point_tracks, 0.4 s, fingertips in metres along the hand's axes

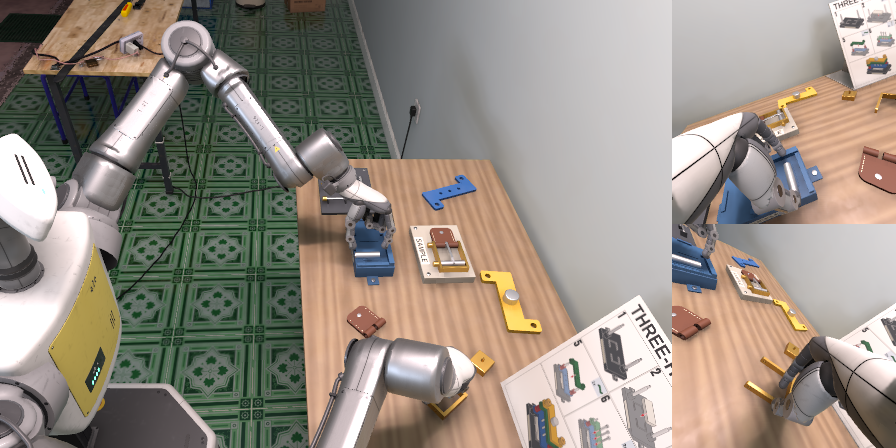R 171 294 900, -7 72 69, 76 -40 51, 7, tips 16 34 134, 17 67 135, 7 47 80, -11 43 71. L 74 42 1117, -2 90 43, -99 4 -15, 36, tips 13 -14 134, 16 -84 136, 7 -48 68, -11 -46 60. Base. Camera 870, 7 -72 -69
0: (448.1, 352.9, 0.818)
1: (427.6, 395.0, 0.893)
2: (437.8, 386.2, 0.907)
3 thumb: (0.016, 0.034, 0.134)
4 index: (0.017, 0.067, 0.135)
5 middle: (0.007, 0.047, 0.080)
6 ring: (-0.011, 0.043, 0.071)
10: (372.1, 191.2, 1.065)
11: (356.5, 243.0, 1.113)
12: (381.7, 241.7, 1.121)
13 thumb: (0.013, -0.014, 0.134)
14 index: (0.016, -0.084, 0.136)
15 middle: (0.007, -0.048, 0.068)
16 ring: (-0.011, -0.046, 0.060)
base: (0.000, 0.000, 0.000)

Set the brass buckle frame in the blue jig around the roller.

0: (447.4, 355.0, 0.820)
1: (427.0, 396.9, 0.895)
2: (437.4, 388.0, 0.909)
3 thumb: (0.015, 0.034, 0.135)
4 index: (0.016, 0.067, 0.135)
10: (374.2, 173.1, 1.040)
11: (357.6, 226.8, 1.088)
12: (384.2, 225.6, 1.096)
13 thumb: (0.012, -0.014, 0.134)
14 index: (0.016, -0.087, 0.136)
15 middle: (0.007, -0.047, 0.079)
16 ring: (-0.011, -0.043, 0.070)
